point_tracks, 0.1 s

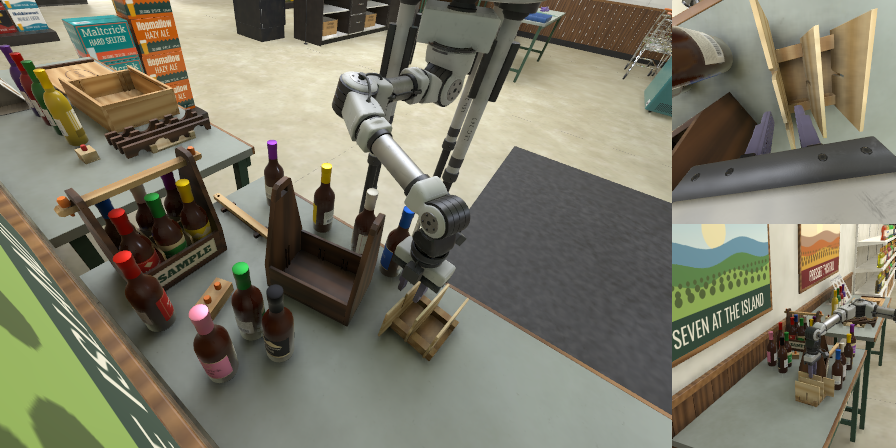R 165 148 668, -9 72 69, 70 54 -47, 30. Base. Camera 667, 9 -72 -69
0: (425.1, 254.8, 0.585)
1: (400.2, 282.4, 0.679)
2: (418.6, 296.8, 0.656)
base: (0.000, 0.000, 0.000)

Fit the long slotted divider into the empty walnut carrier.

0: (422.6, 260.0, 0.596)
1: (398.5, 286.4, 0.691)
2: (416.5, 300.8, 0.667)
